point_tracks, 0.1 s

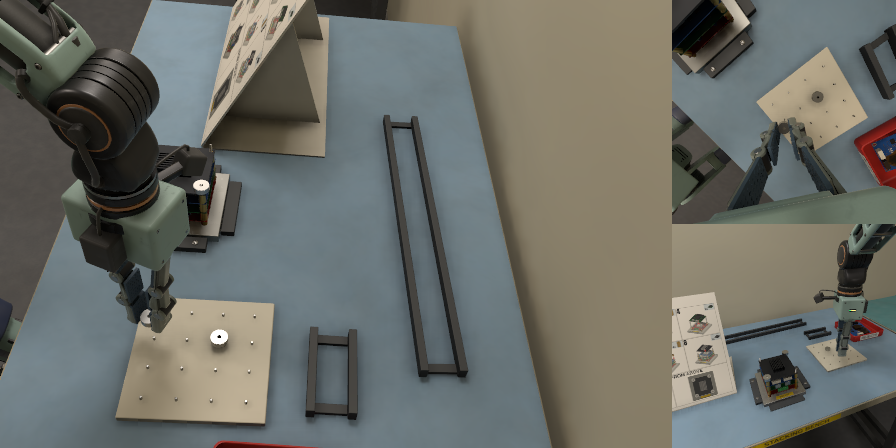R -208 94 718, -9 68 73, 93 33 -19, 17. Base. Camera 675, 9 -68 -73
0: (132.2, 236.4, 0.630)
1: (132.6, 302.3, 0.722)
2: (161.9, 314.1, 0.715)
base: (0.000, 0.000, 0.000)

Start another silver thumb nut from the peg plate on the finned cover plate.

0: (125.7, 201.9, 0.602)
1: (129.9, 276.3, 0.693)
2: (154.1, 285.7, 0.687)
